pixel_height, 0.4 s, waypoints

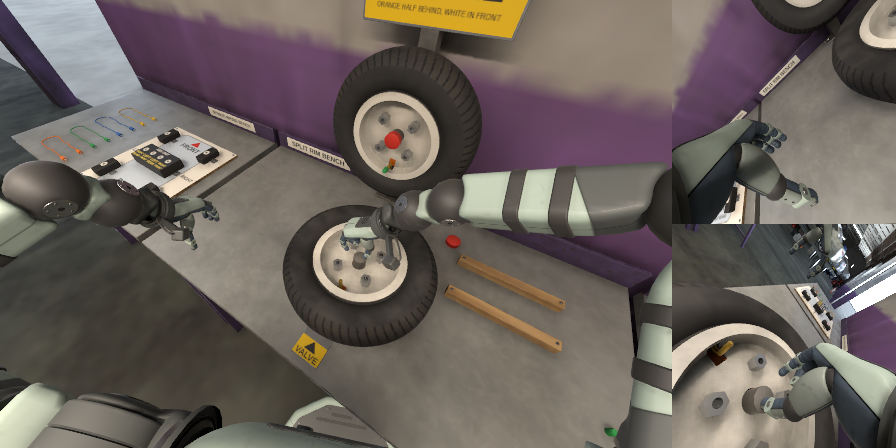R 46 490 333, 1 100 1, -88 1 48, 22, tips 12 15 105, 13 63 105, 5 36 62, -9 34 55. L -295 438 354, -1 100 0, -22 -1 -98, 70, tips 13 2 105, 18 -81 105, 3 -81 105, -10 -81 102. Base. Camera 636, 0 76 65, 100 0 0

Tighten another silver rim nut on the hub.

R345252146499448500499t500500500i500500500m500500500r500500500 L203229198500500500499t500500500i500501501m500501500 B500500500
